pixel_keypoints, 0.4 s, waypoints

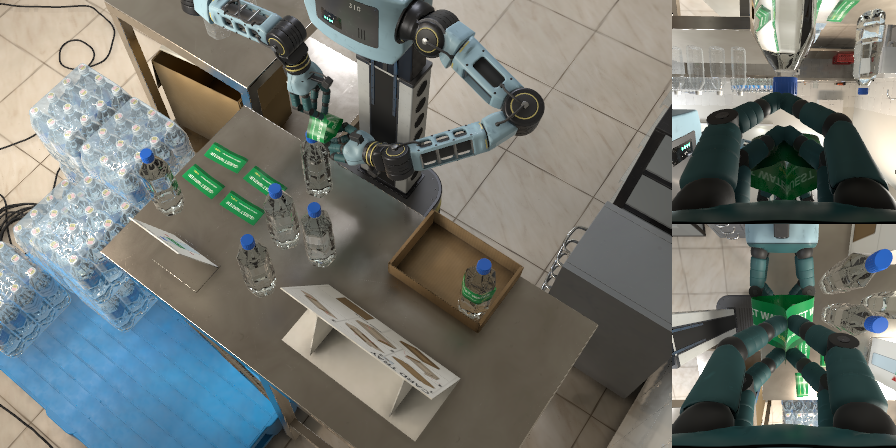R -46 -274 1788, 28 60 75, -60 72 -35, 0, tips 19 -4 132, 19 10 134, -19 9 133, -19 -6 133. L -15 -212 1869, -72 -31 62, -61 72 -34, 0, tips 18 2 130, 19 -7 130, -19 -4 130, -19 5 130. Base. Camera 1840, -5 -47 -88

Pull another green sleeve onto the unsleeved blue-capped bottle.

R434267547469319518464328519t500505498i500490496m500491496r500509496 L528389500490375500495367500t500472479i500542464m500539465r500461465 B500500500
